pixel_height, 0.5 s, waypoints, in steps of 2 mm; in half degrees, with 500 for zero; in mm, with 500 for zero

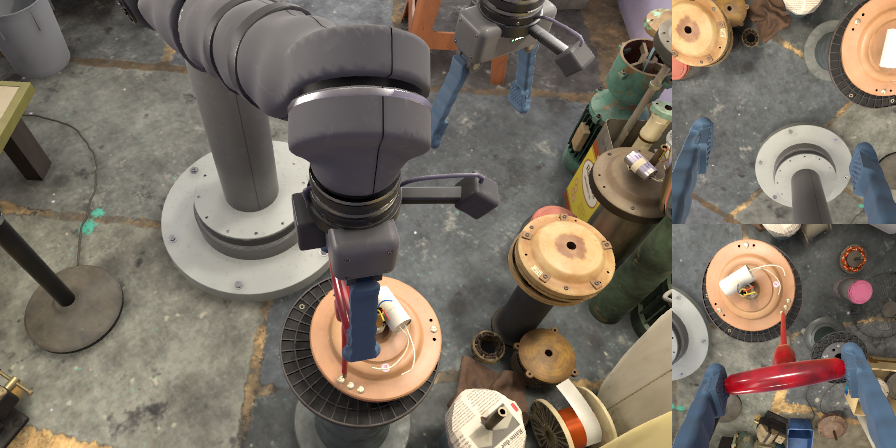R 12 474 234, 0 100 0, 19 0 -98, 103. L 183 509 504, 0 100 0, -90 0 -44, 124. Camera 1316, 0 83 55, 100 0 0

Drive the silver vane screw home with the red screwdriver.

R345290420500366498490 L475116404
